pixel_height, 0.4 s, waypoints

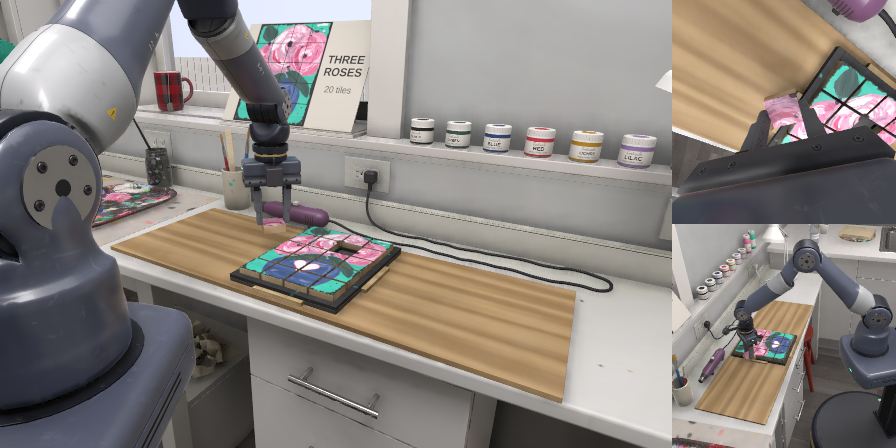R -126 305 846, 0 100 1, 95 0 30, 44. Base. Camera 381, 0 35 94, 100 -1 0

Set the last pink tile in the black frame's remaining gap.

R323226071500439498490
